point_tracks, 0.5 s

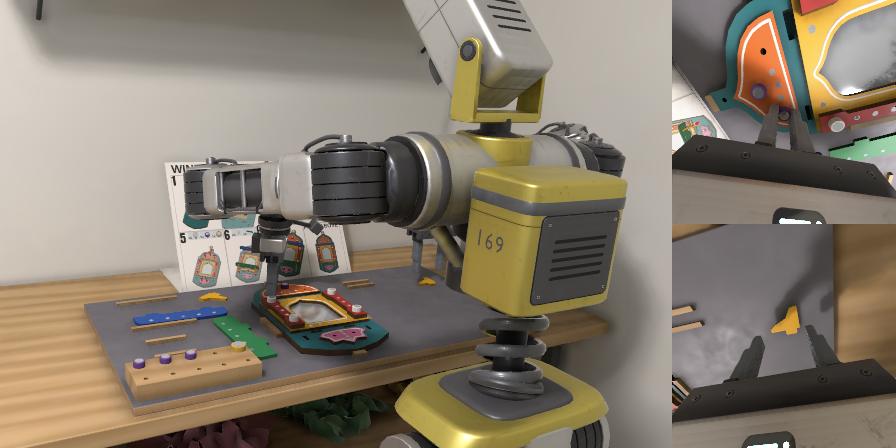R 215 97 1497, -7 97 25, 86 -6 50, 58. L -133 133 1329, -7 97 25, 0 25 -97, 16. Base. Camera 509, 7 -97 -25
0: (432.7, 214.9, 1.468)
1: (413.7, 266.2, 1.478)
2: (439.9, 263.0, 1.517)
10: (273.8, 231.2, 1.299)
11: (270.3, 289.9, 1.311)
12: (272.0, 283.9, 1.346)
base: (0.000, 0.000, 0.000)

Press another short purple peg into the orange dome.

0: (432.0, 215.0, 1.469)
1: (413.2, 266.3, 1.479)
2: (439.4, 263.1, 1.518)
10: (273.5, 231.2, 1.299)
11: (269.7, 290.9, 1.305)
12: (272.0, 283.0, 1.352)
